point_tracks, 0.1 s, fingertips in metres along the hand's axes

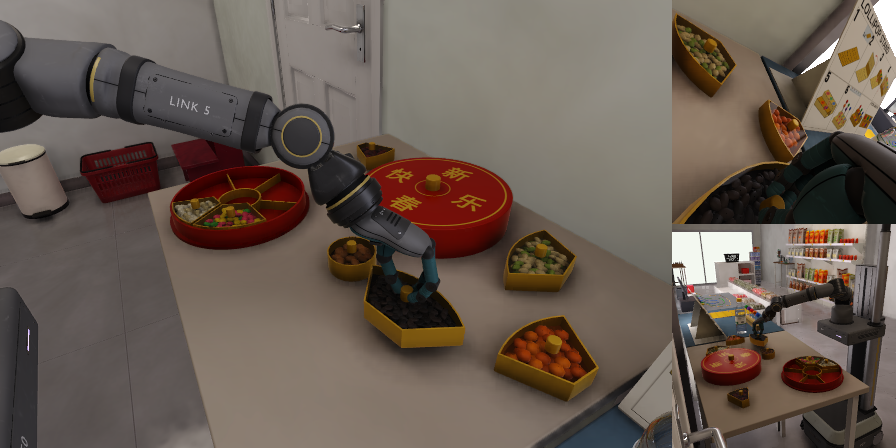R 85 77 493, 10 85 52, 89 16 -43, 8, tips 13 29 104, 18 50 105, 4 50 105. Base. Camera 1254, -5 -84 -54
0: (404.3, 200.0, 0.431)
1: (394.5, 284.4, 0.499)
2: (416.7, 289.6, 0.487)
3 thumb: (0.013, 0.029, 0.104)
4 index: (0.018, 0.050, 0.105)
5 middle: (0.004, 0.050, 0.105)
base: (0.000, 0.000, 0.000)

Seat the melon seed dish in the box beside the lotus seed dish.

0: (374.6, 158.8, 0.436)
1: (371.7, 248.7, 0.503)
2: (387.8, 250.3, 0.497)
3 thumb: (0.014, 0.041, 0.100)
4 index: (0.017, 0.043, 0.102)
5 middle: (0.004, 0.046, 0.104)
